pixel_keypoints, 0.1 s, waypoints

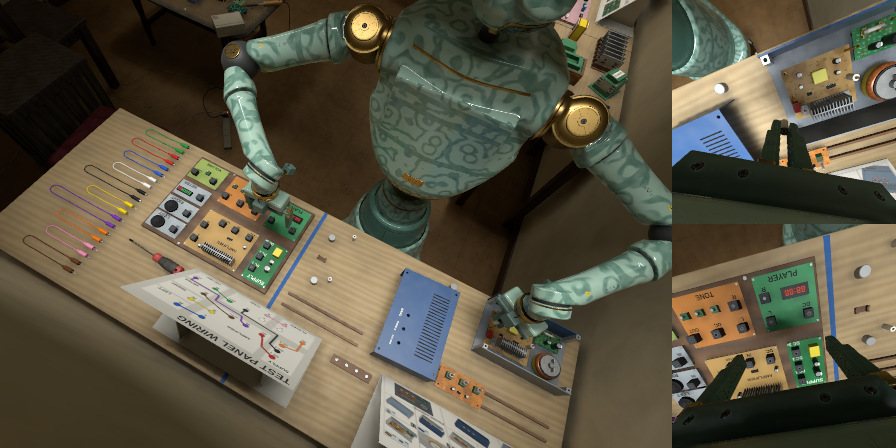R -187 -28 1007, -9 45 89, 89 45 -13, 110. L 434 255 939, -10 44 89, 48 81 -34, 11. Base. Camera 1034, 10 -44 -89

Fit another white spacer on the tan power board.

R430450500414469500453499499 L711631503685650505679640501 B500500501
